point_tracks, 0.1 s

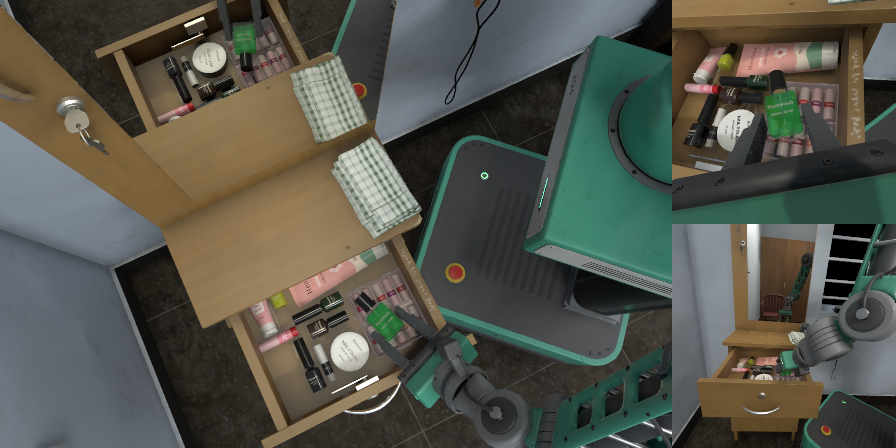R 92 172 903, -50 -33 80, 70 -70 15, 46. Camera 1550, 0 -22 -98
0: (437.1, 364.9, 0.807)
1: (376.5, 340.4, 0.898)
2: (403.5, 311.9, 0.908)

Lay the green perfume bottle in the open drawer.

0: (437.4, 364.9, 0.811)
1: (377.9, 339.5, 0.902)
2: (402.8, 313.1, 0.911)
